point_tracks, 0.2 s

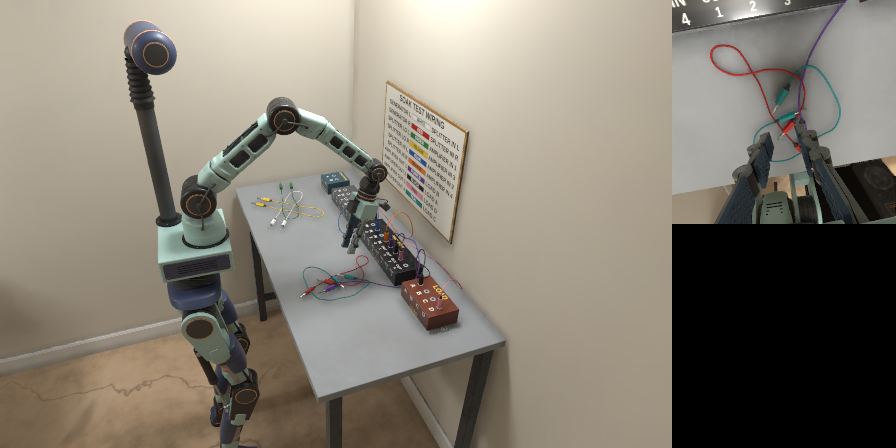R 46 73 1666, -29 88 39, 44 48 -76, 33. Base. Camera 1098, 0 -84 -54
0: (358.9, 213.4, 1.619)
1: (344.8, 240.1, 1.686)
2: (351.9, 248.0, 1.645)
base: (0.000, 0.000, 0.000)

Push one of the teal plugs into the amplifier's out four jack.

0: (363.7, 224.2, 1.623)
1: (344.4, 250.0, 1.676)
2: (351.7, 258.1, 1.636)
